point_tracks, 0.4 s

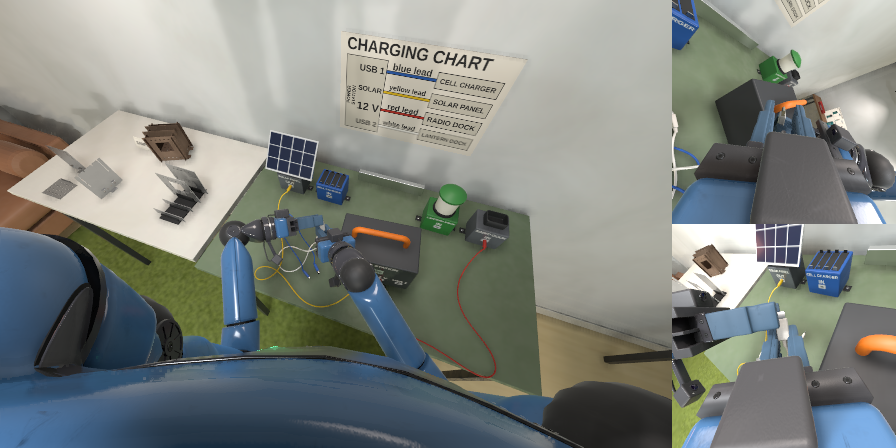R -39 20 729, -39 -41 82, 92 -18 34, 15. L -56 -11 720, 92 -18 35, 36 8 -93, 28. Base. Camera 829, 0 -54 -84
0: (337.8, 250.4, 0.630)
1: (315.9, 230.9, 0.723)
2: (327.2, 228.7, 0.735)
10: (274.1, 226.7, 0.679)
11: (318.3, 219.7, 0.698)
12: (313.4, 218.6, 0.742)
base: (0.000, 0.000, 0.000)

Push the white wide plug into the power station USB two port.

0: (338.5, 246.4, 0.614)
1: (320.4, 225.6, 0.711)
2: (327.0, 224.2, 0.717)
10: (261.4, 229.1, 0.668)
11: (306.6, 222.0, 0.688)
12: (302.4, 220.7, 0.732)
